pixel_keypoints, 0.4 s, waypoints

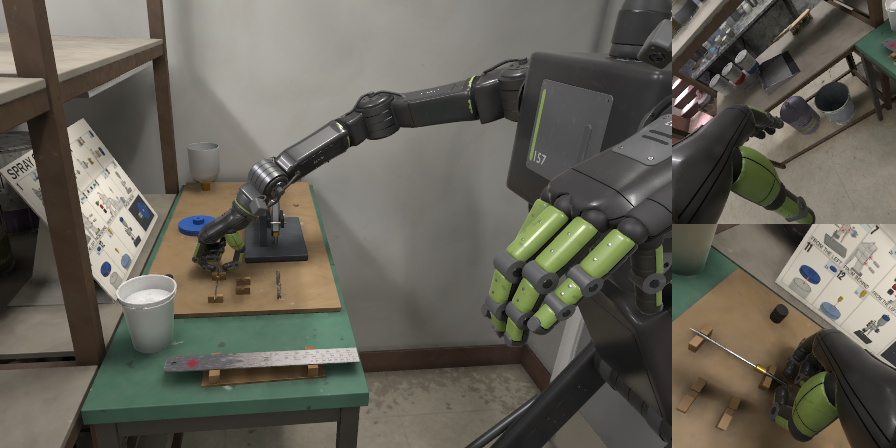R -244 100 1034, -3 94 34, -99 2 -14, 4, tips 18 33 106, 18 60 108, 6 43 74, -10 40 66, -22 39 59. L 169 56 347, -4 92 40, 98 -3 17, 96, tips 15 12 123, 21 -106 124, 4 -106 125, -13 -107 122, -28 -104 102. Base. Camera 534, 4 -92 -40

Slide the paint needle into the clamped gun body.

R380489500387570500380570500t499505500i501491499m500500500l501500499 L784366501809610500662624500 B500500500
